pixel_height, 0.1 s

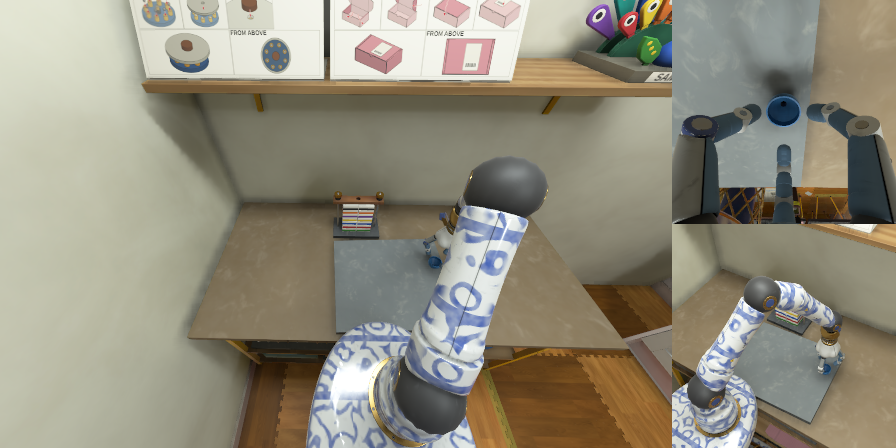R 374 685 447, 0 100 0, 88 0 -48, 57, tips 0 -36 147, 31 18 147, -32 18 147. Base. Camera 776, 0 75 66, 100 0 0

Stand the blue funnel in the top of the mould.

R438255088500500500499t500500500i499499500m500500500 B500500500
